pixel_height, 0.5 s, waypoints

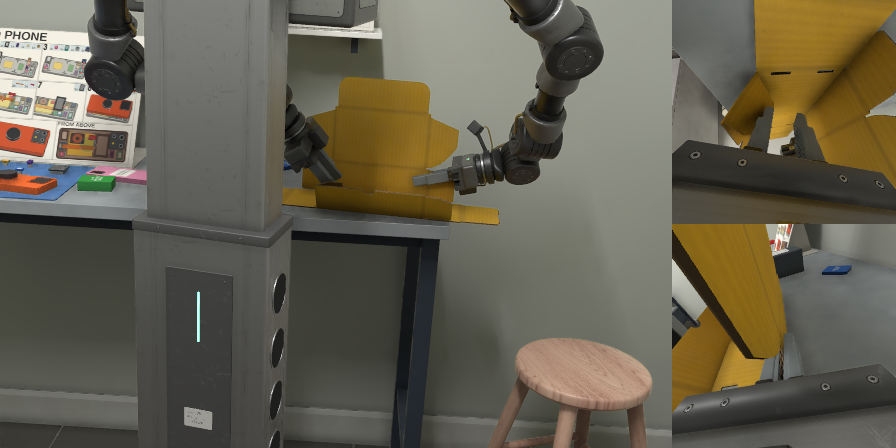R 196 447 1686, -95 28 16, 16 0 99, 3. L 18 438 1619, 62 76 19, 15 -36 92, 28. Base. Camera 495, 2 31 95, 100 -5 0

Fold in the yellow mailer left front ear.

R418180046500500500497 L305156086458495497501 B500500500
